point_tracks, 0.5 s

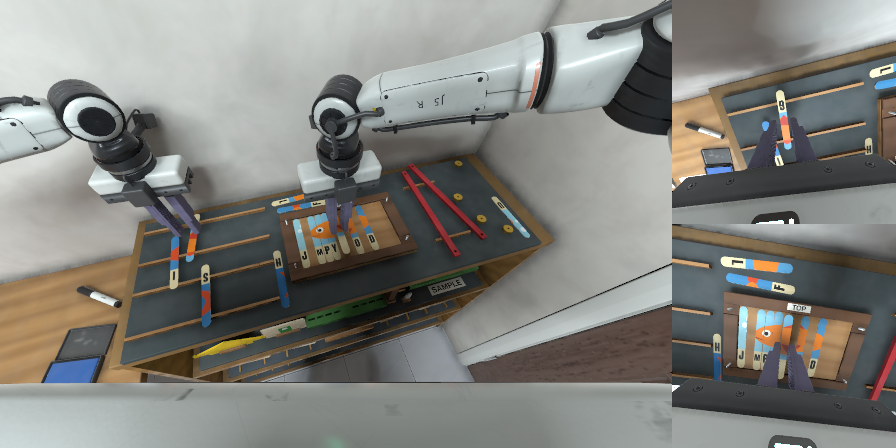R 5 3 532, 0 59 81, 96 -22 16, 14. L -315 8 530, 0 58 81, 98 -16 11, 25. Base. Head 0 54. Camera 488, 0 -58 -81
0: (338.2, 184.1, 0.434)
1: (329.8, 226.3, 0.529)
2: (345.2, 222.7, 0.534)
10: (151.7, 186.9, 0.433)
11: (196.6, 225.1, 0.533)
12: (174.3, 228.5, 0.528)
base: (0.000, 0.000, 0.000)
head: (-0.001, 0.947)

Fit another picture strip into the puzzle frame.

0: (337.7, 185.7, 0.438)
1: (332.6, 226.6, 0.534)
2: (341.6, 224.5, 0.537)
10: (154.3, 190.0, 0.437)
11: (198.3, 227.3, 0.537)
12: (176.2, 230.7, 0.532)
head: (-0.003, 0.946)
